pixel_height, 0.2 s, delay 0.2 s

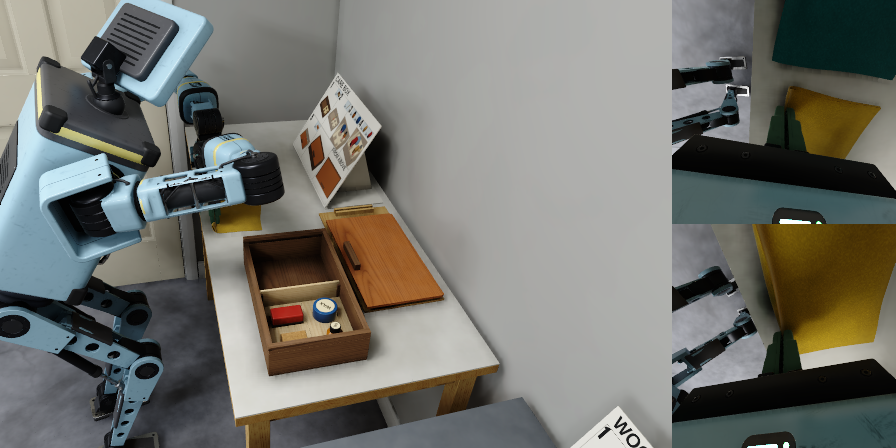R -274 897 1259, 0 100 0, 97 0 24, 2. L -315 896 1440, 0 100 0, 97 0 24, 2. Base. Camera 920, 4 58 82, 100 -7 0

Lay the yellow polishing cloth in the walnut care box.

R212219020500500501521 L209184021500500500521 B500500500
